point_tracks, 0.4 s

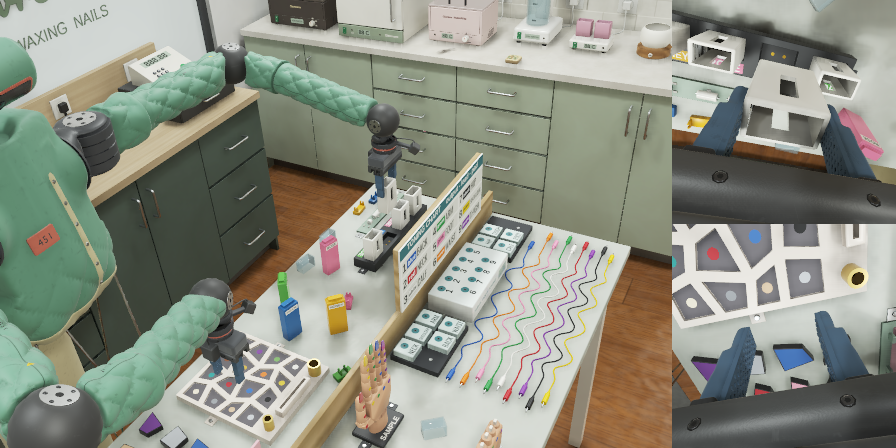R -233 323 1497, 8 82 57, 85 24 -47, 50. L 142 -103 1934, 9 82 57, -52 52 -67, 57. Base. Camera 1246, -9 -82 -57
0: (217.8, 331.1, 1.429)
1: (215.3, 366.0, 1.514)
2: (240.5, 376.9, 1.481)
10: (383.6, 148.7, 1.866)
11: (378.9, 193.1, 1.908)
12: (392.0, 179.7, 1.960)
base: (0.000, 0.000, 0.000)

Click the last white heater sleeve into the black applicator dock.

0: (217.8, 331.1, 1.429)
1: (215.3, 366.0, 1.514)
2: (240.6, 376.8, 1.481)
10: (383.3, 173.9, 1.923)
11: (379.5, 215.6, 1.968)
12: (390.8, 203.8, 2.013)
